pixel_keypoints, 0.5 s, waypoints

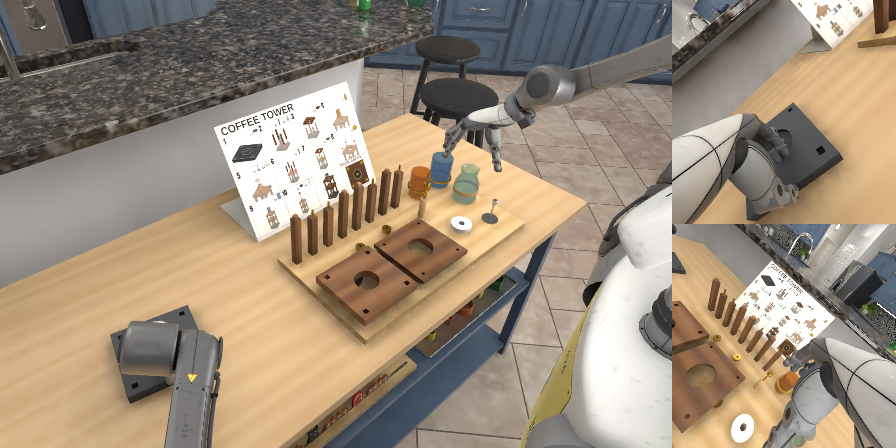R 316 -149 1114, -2 76 65, -83 -38 42, 104, tips 9 -10 133, 25 112 135, 7 113 135, -11 113 131. L -319 271 913, -3 76 64, 47 58 -66, 40, tips 14 -23 134, 24 -80 135, 6 -78 135, -11 -45 63. Base. Camera 836, 2 -76 -65

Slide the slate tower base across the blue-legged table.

R645333500659416500609390500 L375639520390709527379686512t501468490i499518496m500516495r500499497 B500500500
